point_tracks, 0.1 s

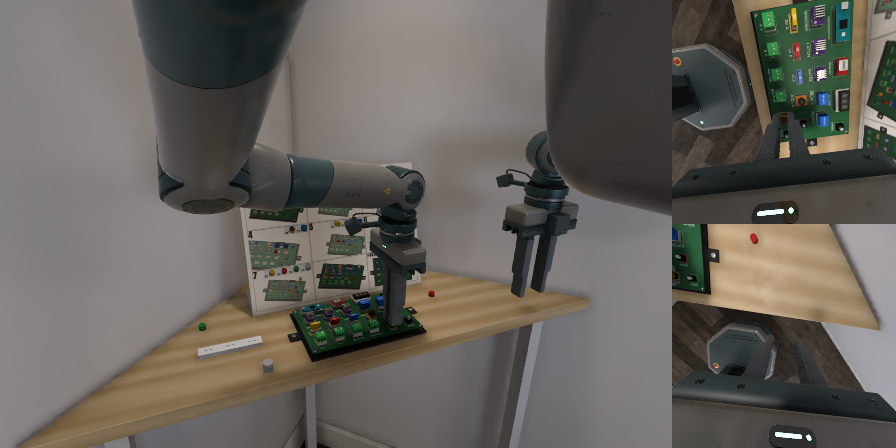R 372 122 724, 0 95 32, 93 -12 34, 40. L 112 181 737, 1 94 33, -36 -30 88, 13. Base. Camera 449, 0 -95 -32
0: (537.8, 227.5, 0.685)
1: (515.3, 288.6, 0.714)
2: (538.6, 283.3, 0.734)
10: (394.5, 259.1, 0.698)
11: (387.7, 310.4, 0.751)
12: (395.9, 319.1, 0.722)
base: (0.000, 0.000, 0.000)

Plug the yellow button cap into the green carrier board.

0: (537.6, 227.6, 0.685)
1: (515.1, 288.7, 0.714)
2: (538.4, 283.3, 0.734)
10: (394.5, 262.9, 0.698)
11: (389.4, 315.7, 0.746)
12: (394.4, 321.0, 0.728)
